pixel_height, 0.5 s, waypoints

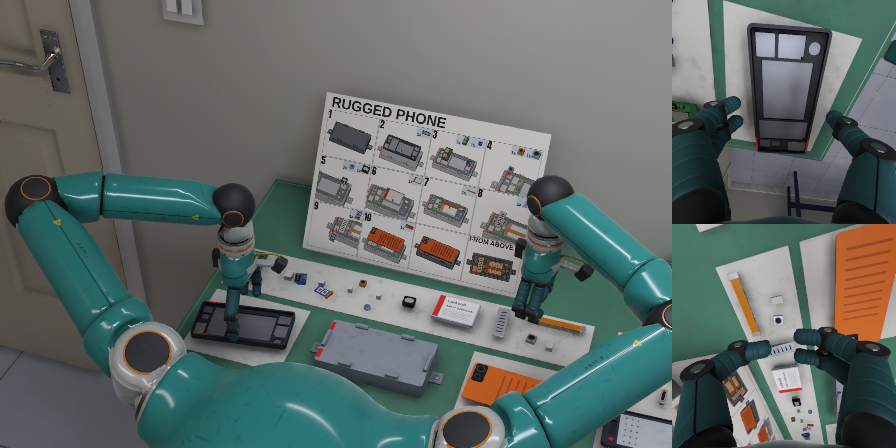R 308 1243 1257, 0 100 0, -51 0 -86, 22, tips 0 -21 128, 12 17 130, -12 17 130. L -188 1280 1301, -1 100 1, -19 1 -98, 95, tips 0 57 145, 12 -55 147, -12 -55 147. Base. Camera 1331, -1 64 77, 100 2 0

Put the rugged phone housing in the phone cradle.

R535307088500500500499t500502501i500501501m500501501 L242315036500501498501t500500500i500500500m500500500 B500500500
